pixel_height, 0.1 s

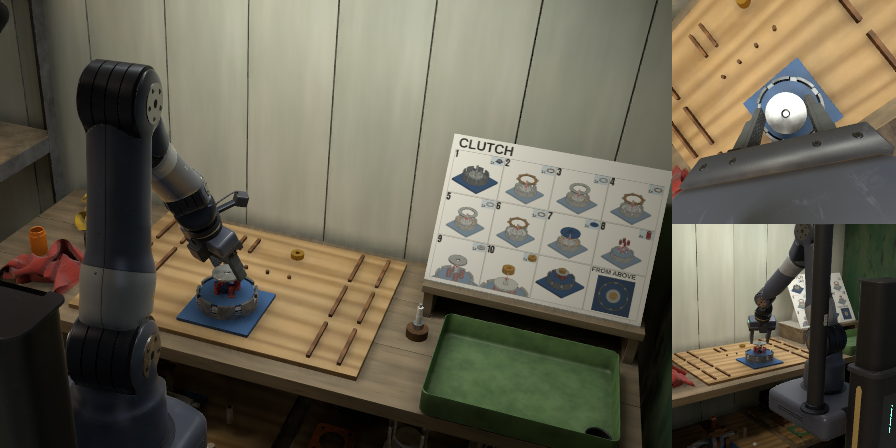R -157 829 1284, 29 89 35, 76 0 -65, 58. Base. Camera 938, 3 49 87, 100 -6 0

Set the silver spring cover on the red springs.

R227271097500500500496 B500500500
